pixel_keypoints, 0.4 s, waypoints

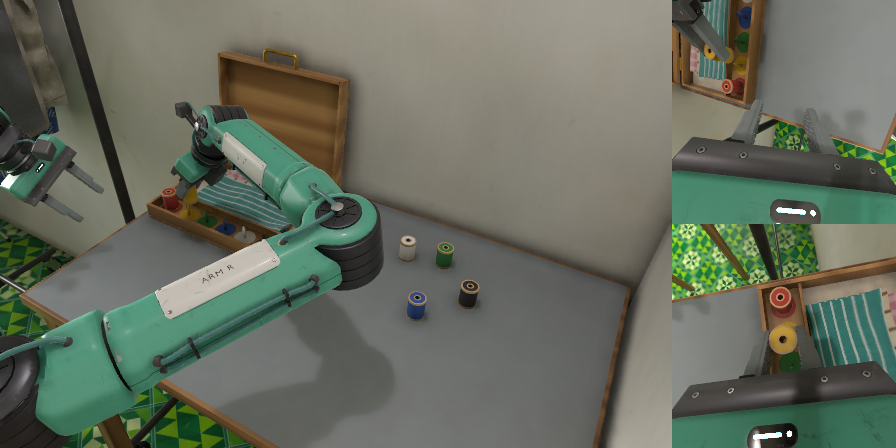R -300 -74 1057, -50 46 73, 51 -52 68, 29. L -447 -40 927, 44 52 73, -46 83 -31, 51. Base. Camera 676, 0 -79 -61

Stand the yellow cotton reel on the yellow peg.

R366398511341454512355439508 L192404500238490500262441500 B500500500
